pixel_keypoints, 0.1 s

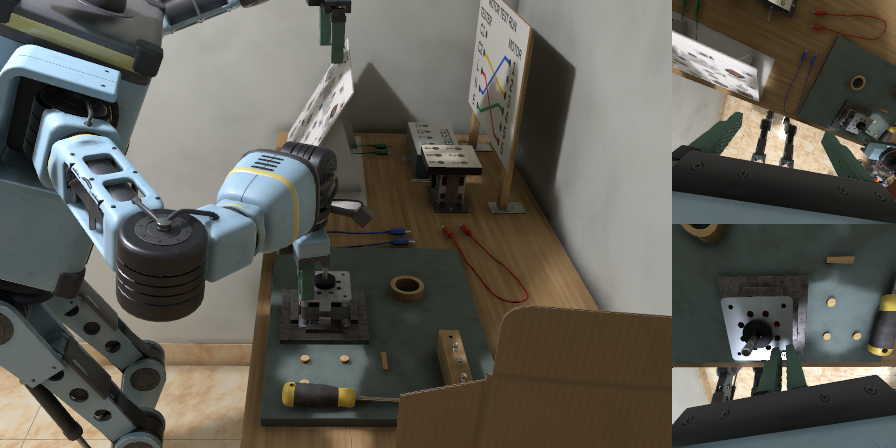R -46 102 1134, -2 87 49, 24 48 -84, 8. L -9 -323 1327, -3 88 48, 19 48 -86, 110. Base. Camera 734, 3 -88 -48

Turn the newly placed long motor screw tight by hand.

R468496499471592496467602502 L496139500
